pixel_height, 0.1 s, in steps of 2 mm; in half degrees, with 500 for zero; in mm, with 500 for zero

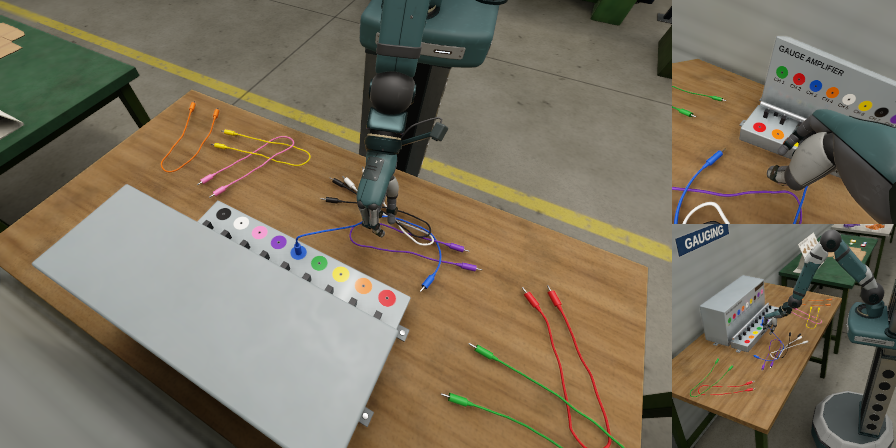R 90 516 338, 28 93 -24, -61 -2 -79, 11, tips 15 29 124, 15 65 125, 6 44 74. Camera 1447, -1 83 55, 100 1 0

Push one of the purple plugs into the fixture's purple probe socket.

R415229462503482504501t500499500i500501500m500500500
